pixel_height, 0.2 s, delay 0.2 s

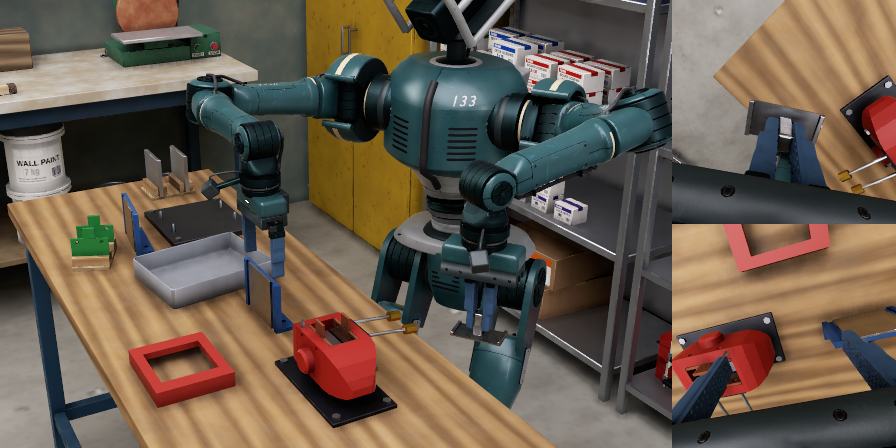R -127 666 1439, 1 100 -1, -45 1 89, 110. L 206 653 1189, 0 100 0, -90 0 44, 13. Base. Camera 865, 0 39 92, 100 0 0

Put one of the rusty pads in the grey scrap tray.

R283261199501500499470 L478319212500500500487 B500500500
